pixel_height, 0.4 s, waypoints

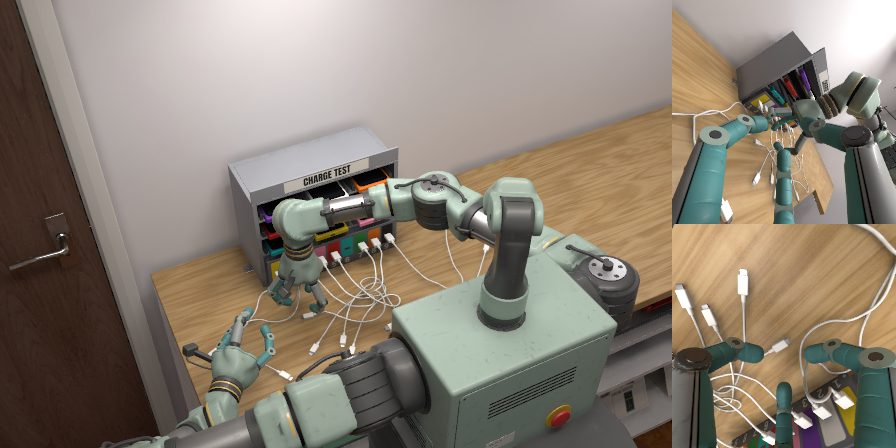R -112 1200 1120, 0 100 0, -67 0 75, 48, tips 0 -32 133, 28 16 133, -28 16 133. L -209 1114 982, 18 1 98, 0 -100 1, 44, tips 0 30 147, 26 -15 147, -26 -15 146. Base. Camera 1253, -2 66 75, 100 3 0

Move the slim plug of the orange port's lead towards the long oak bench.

R304312016501496500490t500505500i495496500m505496500 L249323139500500500499t500500500i500500500m500500500 B500500500
